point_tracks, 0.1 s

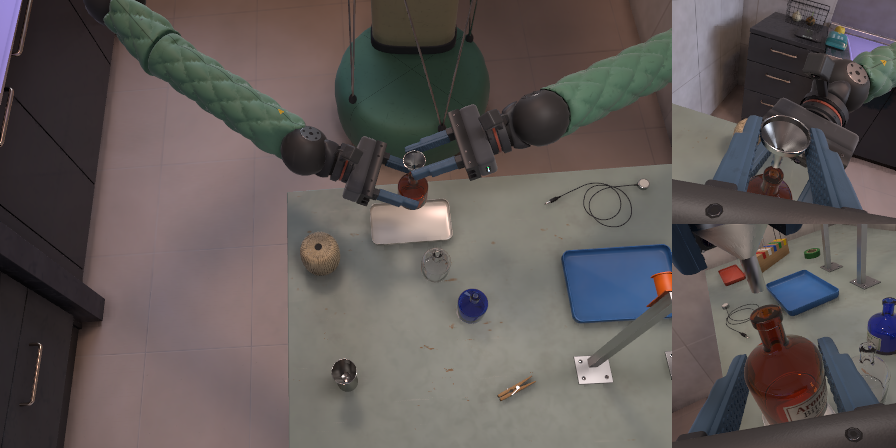R 143 -65 1164, 95 31 7, -27 89 -37, 54. L 133 -104 1081, -92 31 23, -19 -88 43, 36. Camera 1998, -9 -41 -91
0: (351.5, 165.4, 1.156)
1: (419.1, 169.1, 1.178)
2: (409.9, 204.9, 1.151)
10: (485.0, 136.2, 1.053)
11: (410.8, 146.7, 1.093)
12: (419.0, 175.0, 1.069)

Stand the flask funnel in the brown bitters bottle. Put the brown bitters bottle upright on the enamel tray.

0: (351.5, 165.4, 1.156)
1: (418.5, 171.5, 1.176)
2: (410.4, 202.5, 1.153)
10: (485.3, 136.3, 1.054)
11: (411.8, 149.0, 1.092)
12: (418.7, 172.9, 1.072)
